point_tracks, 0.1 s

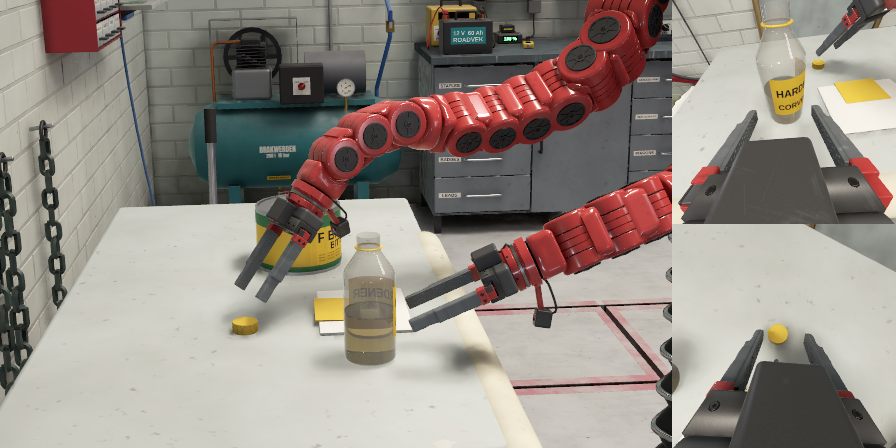R -123 94 1608, -53 84 -12, -52 -21 83, 60. L 111 119 1472, -90 41 12, 1 -27 96, 80. Camera 1501, -2 -96 -26
0: (295.5, 218.7, 1.622)
1: (265.1, 293.0, 1.575)
2: (240.8, 279.1, 1.642)
10: (496.6, 274.5, 1.457)
11: (413.7, 297.8, 1.520)
12: (418.3, 323.1, 1.424)

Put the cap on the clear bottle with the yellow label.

0: (295.1, 225.5, 1.613)
1: (261.9, 299.3, 1.565)
2: (238.4, 284.6, 1.632)
10: (496.3, 274.4, 1.457)
11: (413.4, 297.5, 1.520)
12: (417.8, 322.9, 1.424)
